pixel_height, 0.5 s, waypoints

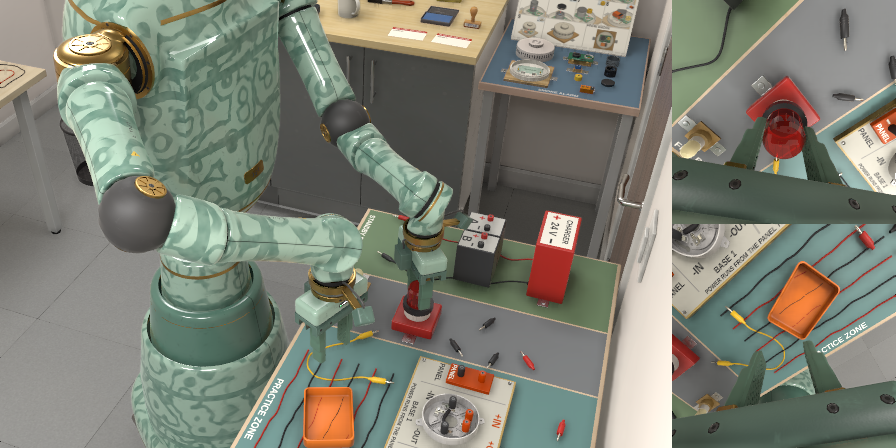R -6 921 879, -1 100 1, -70 0 -71, 45. L 149 975 1057, 1 100 0, 29 0 -96, 41. Base. Camera 1046, 0 61 79, 100 0 0

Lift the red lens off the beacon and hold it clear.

R331344126 L417291074500500500495
